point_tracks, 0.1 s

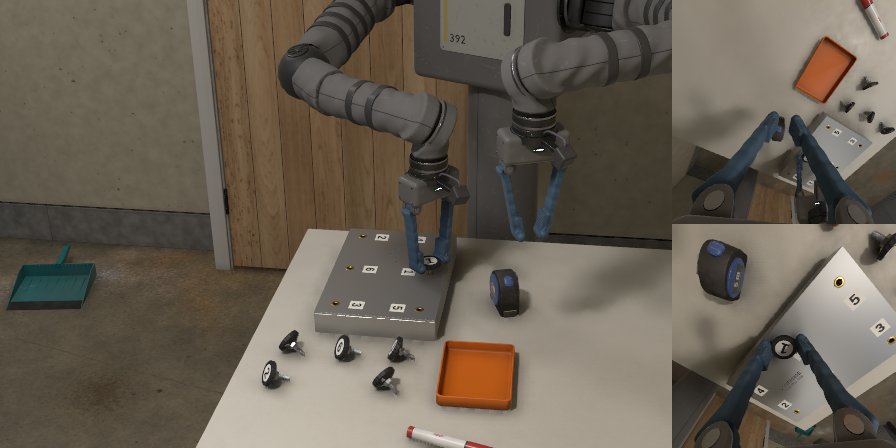R 160 59 1870, 5 89 45, -79 31 -53, 38. L 294 8 1656, 5 89 45, -99 11 -12, 18. Camera 1776, -5 -89 -45
0: (428.0, 193.9, 1.816)
1: (441.1, 251.9, 1.885)
2: (415.6, 262.9, 1.855)
10: (531.8, 155.0, 1.602)
11: (517.0, 229.4, 1.654)
12: (541.0, 226.6, 1.658)

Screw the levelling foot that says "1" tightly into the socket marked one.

0: (427.9, 193.8, 1.816)
1: (439.7, 253.2, 1.881)
2: (417.1, 261.5, 1.859)
10: (531.7, 155.0, 1.602)
11: (516.9, 229.3, 1.654)
12: (540.9, 226.6, 1.658)
